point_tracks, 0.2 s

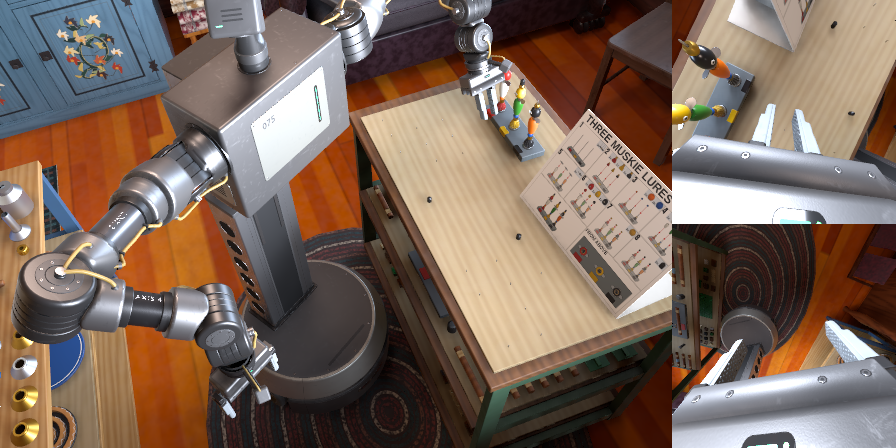R -165 320 1176, 9 60 80, -64 65 -41, 110. L 416 -304 1637, 31 83 46, -85 46 -26, 25. Base. Camera 1355, -9 -60 -80
0: (237.4, 361.1, 1.080)
1: (273.5, 361.8, 1.203)
2: (227.1, 412.4, 1.149)
10: (479.1, 69.5, 1.581)
11: (481.4, 114.8, 1.631)
12: (494.3, 108.0, 1.643)
base: (0.000, 0.000, 0.000)

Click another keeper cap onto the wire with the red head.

0: (237.3, 361.2, 1.080)
1: (273.4, 361.8, 1.203)
2: (227.1, 412.5, 1.149)
10: (468.7, 84.6, 1.586)
11: (467.9, 129.9, 1.634)
12: (482.4, 124.7, 1.641)
